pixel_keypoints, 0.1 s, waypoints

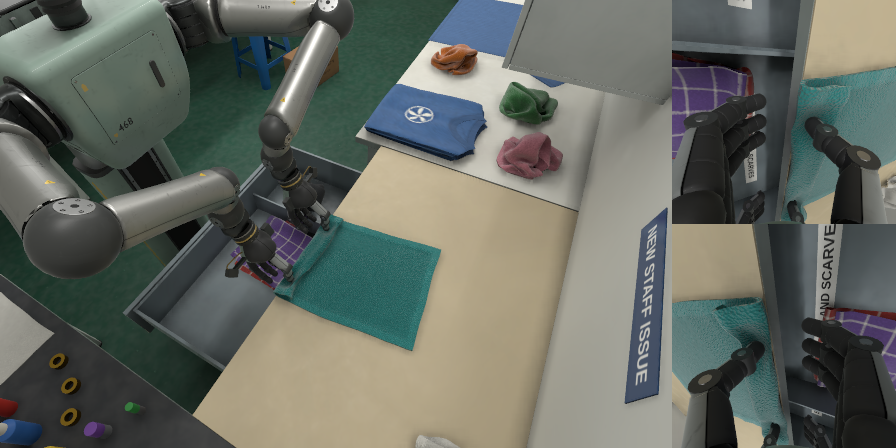R -141 126 906, 40 67 63, -78 -12 62, 39, tips 0 -30 145, 23 27 147, 0 27 147, -23 27 147. L -55 0 991, 36 70 62, 79 12 -60, 40, tips 0 32 146, 23 -27 146, 0 -26 147, -23 -27 147. Base. Camera 1592, -4 -59 -81

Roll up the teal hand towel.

R417528503449575508437569497t500505499i500500500m500500500r500500500 L460450504485500508472497499t500494499i500501500m500500500r500501500 B499500500
